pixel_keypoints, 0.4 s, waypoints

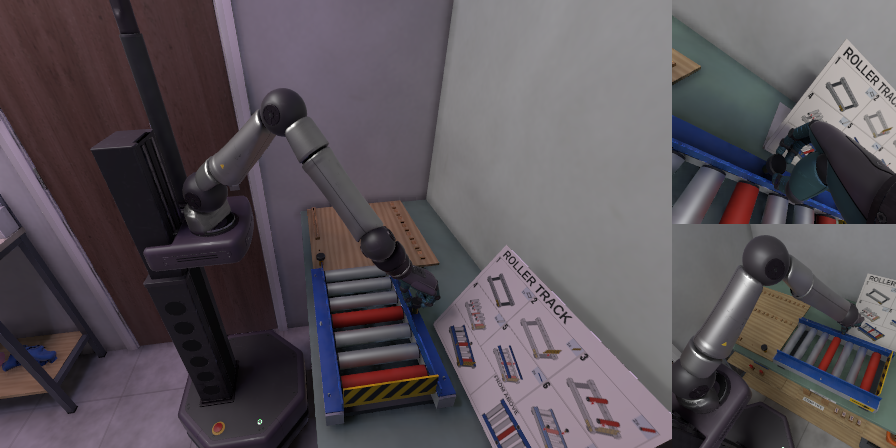R 213 203 836, 3 84 55, 100 -4 0, 22, tips 13 28 124, 24 67 125, 5 62 123, -10 43 56, -22 42 51. Base. Camera 745, -3 -84 -55

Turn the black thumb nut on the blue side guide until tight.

R584562506574610514583617498t508530488i498484495m500492497r500500500l501499501 B500500500
